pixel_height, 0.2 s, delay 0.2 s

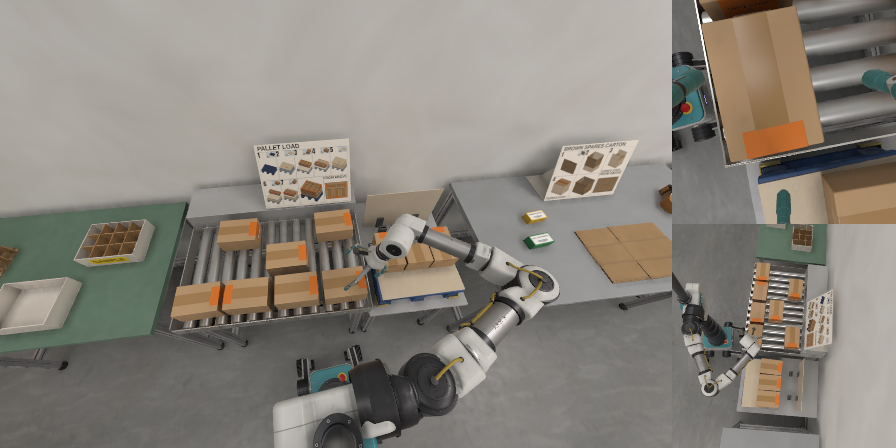R 79 911 366, -35 94 5, 53 15 84, 157, tips 0 -85 200, 73 42 200, -74 42 200. Base. Head -12 57. Camera 1067, 0 84 54, 100 0 0

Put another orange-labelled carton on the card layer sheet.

R350275163496476502499i500500500m500500500 B500500500
